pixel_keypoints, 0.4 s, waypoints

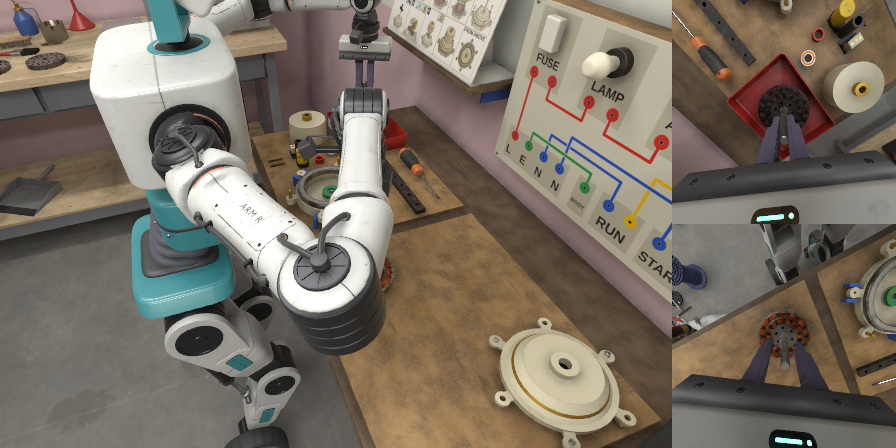R 45 35 752, 3 74 67, 27 -66 71, 40. L 79 -344 1161, 3 74 67, -98 -10 15, 13. Base. Camera 649, -2 -74 -67

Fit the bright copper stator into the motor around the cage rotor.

R525449500523533518526522481 L528247497523311496531313498 B500500500
